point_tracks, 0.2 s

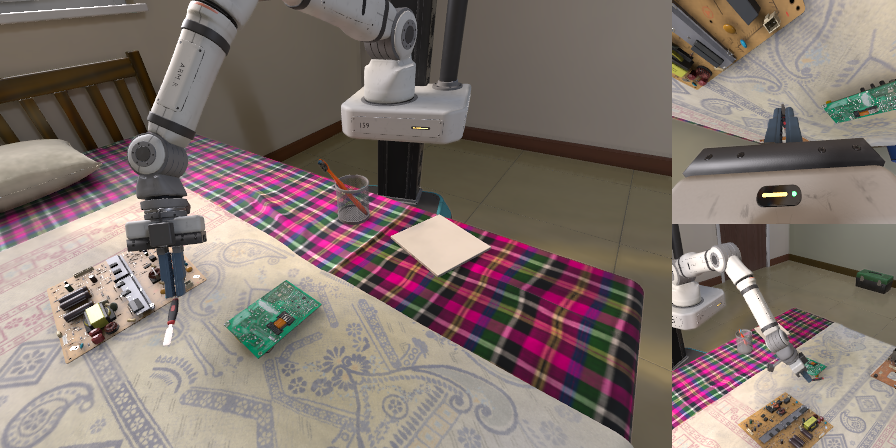R -273 111 522, 11 99 3, 96 -11 24, 5. Camera 455, -8 -80 -59
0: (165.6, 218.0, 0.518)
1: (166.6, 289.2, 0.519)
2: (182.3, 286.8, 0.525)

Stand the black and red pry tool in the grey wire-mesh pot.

0: (186.4, 187.9, 0.513)
1: (182.6, 259.3, 0.517)
2: (195.6, 258.5, 0.523)
